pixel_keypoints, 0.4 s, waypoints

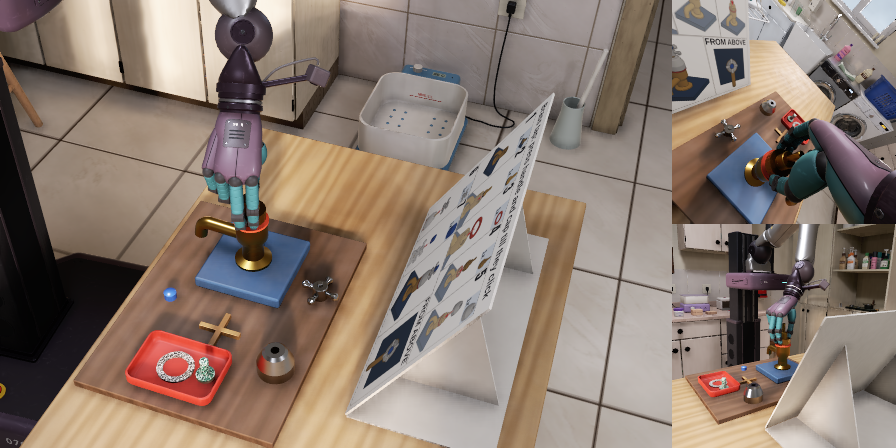R -119 -20 1222, -2 73 68, -8 68 -73, 33, tips 15 21 124, 24 70 126, 7 70 126, -10 43 56, -22 42 51. Camera 946, 2 -73 -68

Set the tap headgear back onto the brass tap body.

R410374500426470490402483510t503532489i498482495m499486495r500499500l500500500
